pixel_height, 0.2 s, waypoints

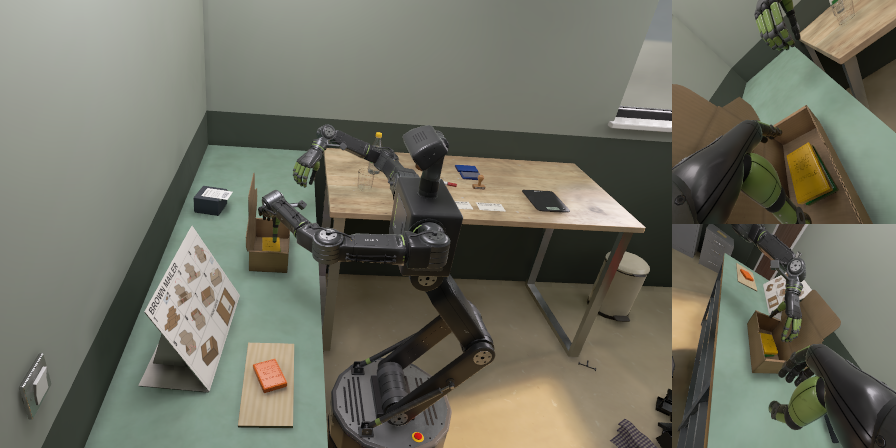R -33 932 1922, -10 98 -15, -51 -18 -84, 36, tips 15 21 124, 21 72 125, 4 72 125, -13 73 121, -28 75 110. L -144 1010 1665, -3 99 10, 18 10 -98, 96, tips 15 20 119, 21 -111 122, 4 -114 121, -13 -114 118, -29 -111 97. Base. Camera 1130, 5 50 86, 100 -9 0

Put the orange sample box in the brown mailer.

R307182200500500500499t500500500r500499500l500500500 L275235125501483500499t500502499i500496498m501498499r500498499l500499499 B500500500
